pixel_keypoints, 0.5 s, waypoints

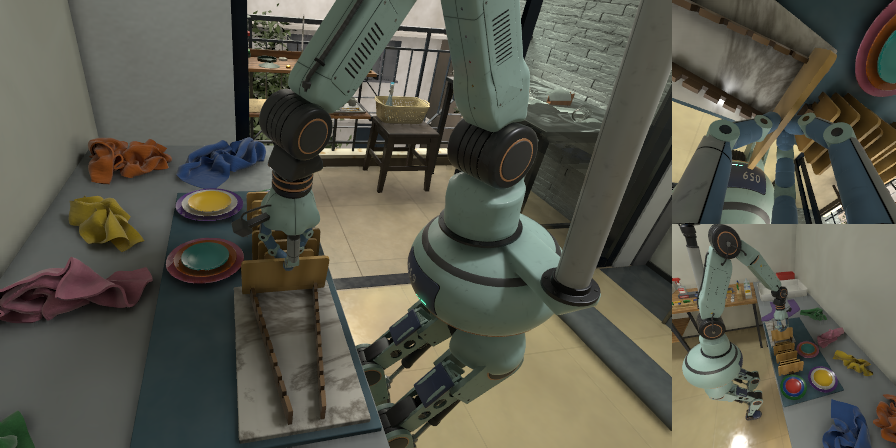R -84 58 705, -12 76 64, -24 -65 72, 1, tips 0 -12 146, 6 5 144, -5 4 146. Base. Camera 548, 9 -84 -53

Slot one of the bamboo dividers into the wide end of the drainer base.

R452455543452552513449539521t501517491i485489488m518489487 B499500500
